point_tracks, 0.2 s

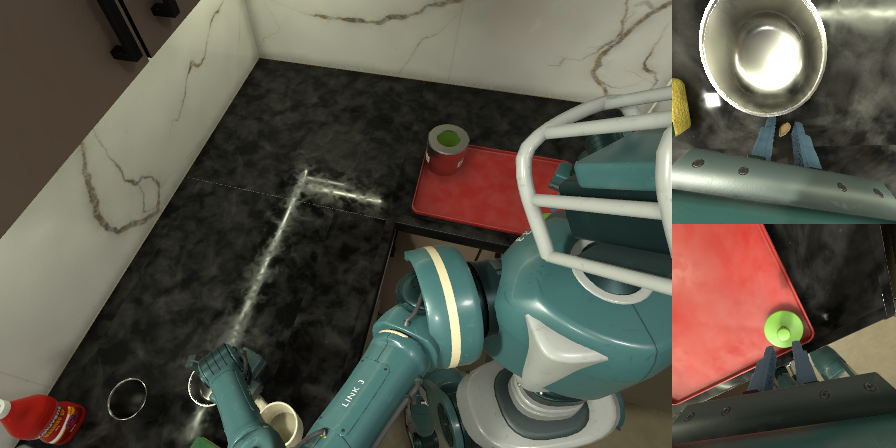R 536 -35 974, 6 54 84, 84 43 -34, 24. L -181 352 877, 7 52 85, 52 -75 42, 24. Base. Camera 927, -7 -54 -84
0: (584.4, 176.2, 0.872)
1: (552.4, 204.4, 0.981)
2: (571.4, 212.1, 0.966)
10: (234.7, 376.5, 0.775)
11: (256.2, 378.8, 0.887)
12: (243.7, 397.7, 0.868)
base: (0.000, 0.000, 0.000)

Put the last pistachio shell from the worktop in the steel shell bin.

0: (584.0, 176.2, 0.872)
1: (552.1, 204.4, 0.981)
2: (571.1, 212.1, 0.966)
10: (234.6, 377.2, 0.777)
11: (256.3, 379.3, 0.889)
12: (243.8, 398.1, 0.870)
